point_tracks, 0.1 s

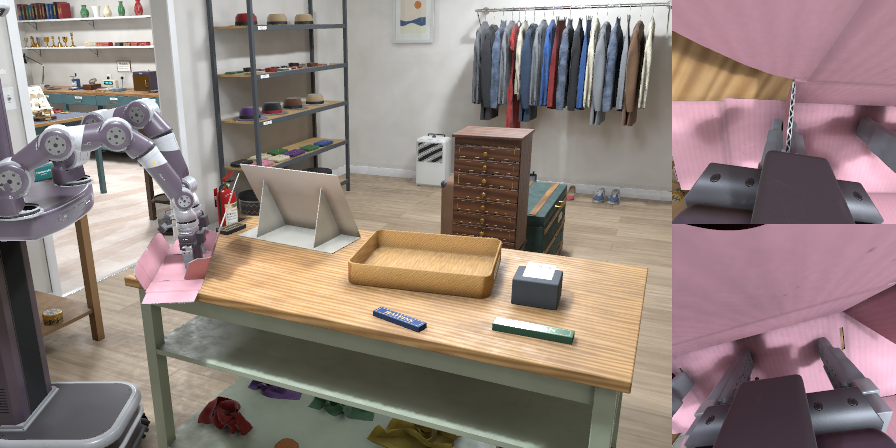R -449 135 2033, 10 95 29, -2 29 -96, 94. L -463 86 2189, 18 95 27, -7 28 -96, 9. Base. Camera 1514, -2 -96 -30
0: (187.9, 229.6, 1.998)
1: (198.3, 259.0, 2.087)
2: (190.1, 271.7, 1.979)
10: (191.8, 214.8, 2.157)
11: (199.2, 249.3, 2.175)
12: (201.5, 246.6, 2.203)
base: (0.000, 0.000, 0.000)

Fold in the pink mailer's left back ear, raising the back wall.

0: (188.3, 232.3, 2.000)
1: (199.5, 261.6, 2.089)
2: (191.0, 274.4, 1.980)
10: (189.7, 216.3, 2.159)
11: (196.7, 250.7, 2.178)
12: (199.0, 248.1, 2.205)
